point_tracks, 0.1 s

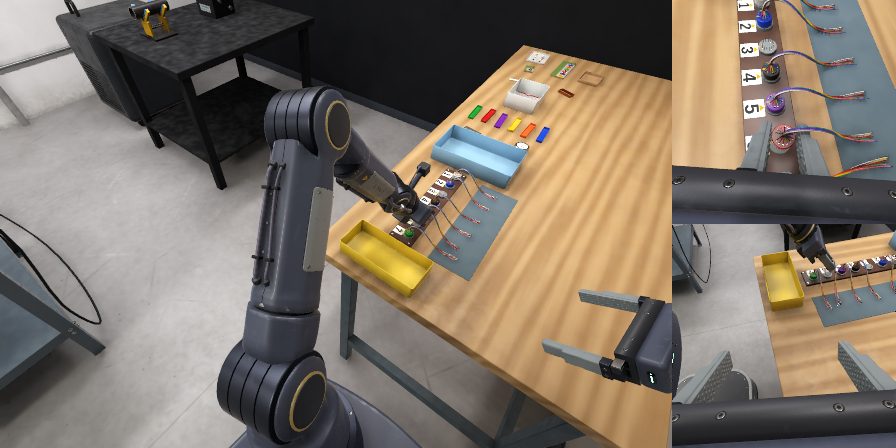R 359 148 500, -50 -3 87, 75 -52 41, 110. L 229 -30 887, 51 17 84, 64 58 -50, 24. Camera 707, 0 -66 -75
0: (682.5, 348.9, 0.396)
1: (550.4, 349.2, 0.473)
2: (589.4, 294.2, 0.527)
10: (405.3, 202.1, 0.786)
11: (426.4, 216.7, 0.876)
12: (413.8, 207.4, 0.898)

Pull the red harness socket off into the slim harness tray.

0: (682.6, 349.1, 0.396)
1: (550.4, 349.2, 0.473)
2: (589.5, 294.2, 0.526)
10: (404.2, 200.4, 0.777)
11: (423.5, 213.7, 0.871)
12: (414.9, 207.4, 0.886)
